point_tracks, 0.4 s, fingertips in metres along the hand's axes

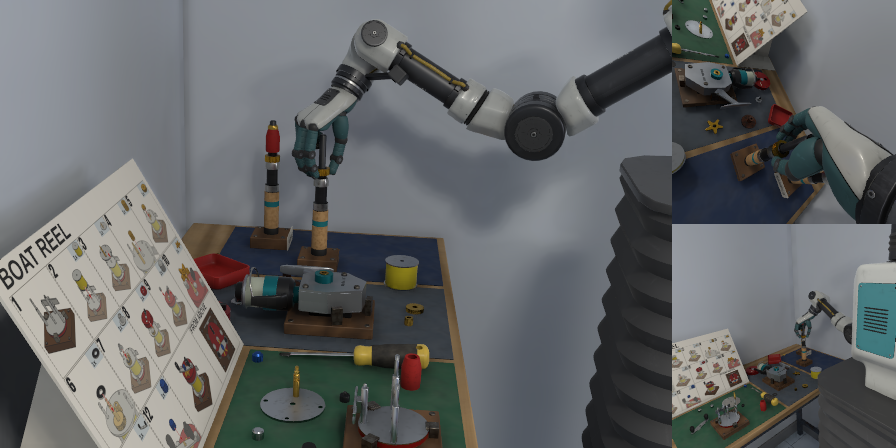R -24 -96 1446, -5 95 31, -81 15 -57, 25, tips 15 26 124, 24 67 125, 6 66 126, -10 40 66, -22 39 59. Base. Camera 1334, 4 -95 -31
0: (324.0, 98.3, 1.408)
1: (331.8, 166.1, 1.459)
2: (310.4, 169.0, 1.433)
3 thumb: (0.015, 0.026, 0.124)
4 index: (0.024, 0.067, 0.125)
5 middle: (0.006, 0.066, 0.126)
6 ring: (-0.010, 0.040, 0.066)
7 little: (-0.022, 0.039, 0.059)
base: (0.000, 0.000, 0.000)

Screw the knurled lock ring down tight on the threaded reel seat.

0: (323.8, 98.4, 1.409)
1: (325.7, 166.2, 1.457)
2: (316.7, 169.0, 1.435)
3 thumb: (0.016, 0.036, 0.122)
4 index: (0.024, 0.063, 0.125)
5 middle: (0.006, 0.060, 0.124)
6 ring: (-0.010, 0.040, 0.064)
7 little: (-0.021, 0.039, 0.059)
